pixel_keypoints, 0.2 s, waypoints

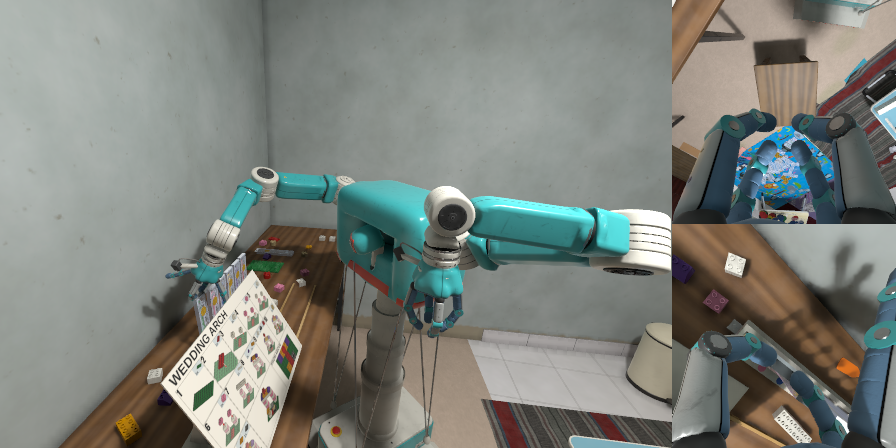R -401 204 898, -48 81 34, 12 -32 94, 20, tips 0 -17 111, 95 0 110, 0 17 111, -96 0 108. L 170 180 560, -3 94 33, 13 -33 94, 23, tips 0 18 123, 18 0 123, 0 -18 123, -18 0 123. Base. Camera 710, 3 -94 -33

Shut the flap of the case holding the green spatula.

R374558502355612497365599506t500500500i502500499m500499500r501500501 L602558500591638496594657505t500500500i500500500m500500500r500500500 B500500500
